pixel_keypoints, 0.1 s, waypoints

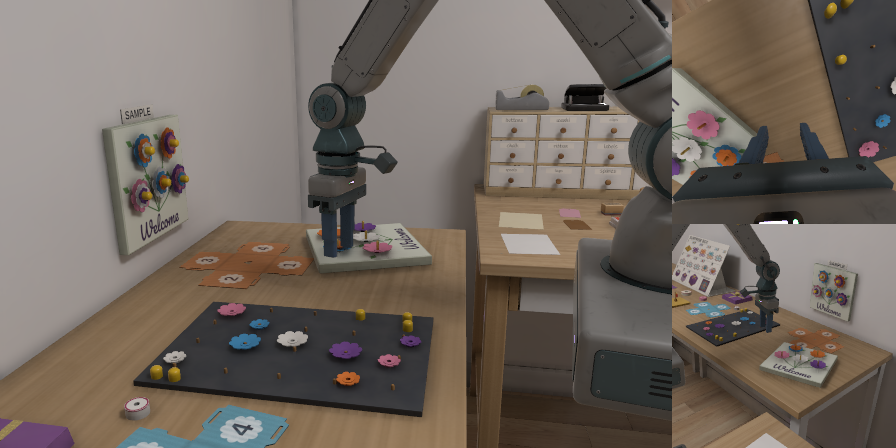R 5 34 931, 1 96 29, -49 26 -83, 45. Base. Camera 1175, -2 -96 -28

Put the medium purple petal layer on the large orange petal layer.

R501443388511551396493573387 B500500500
